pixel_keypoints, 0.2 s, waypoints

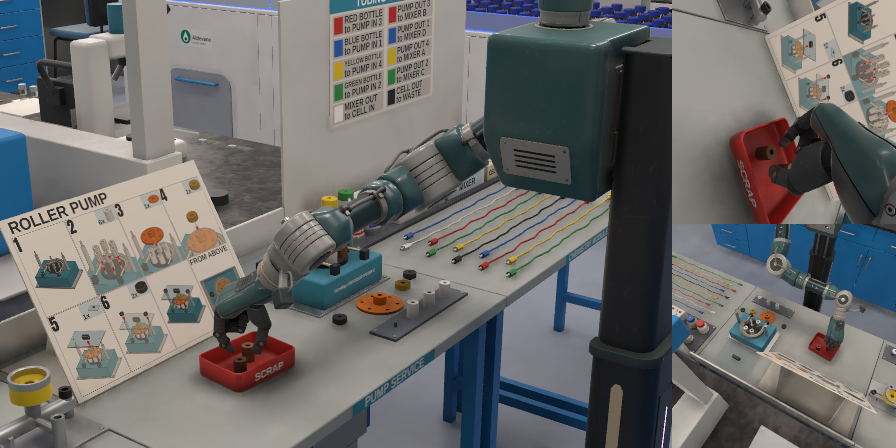R -146 193 1592, 3 83 56, -99 -4 10, 15, tips 15 26 124, 16 68 125, 7 44 71, -10 41 64, -21 39 59. Base. Camera 768, 0 -94 -33

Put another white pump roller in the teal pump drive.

R448564531465653529440652529t500501500i500499500m500500502r500500502l501500500 B499500500
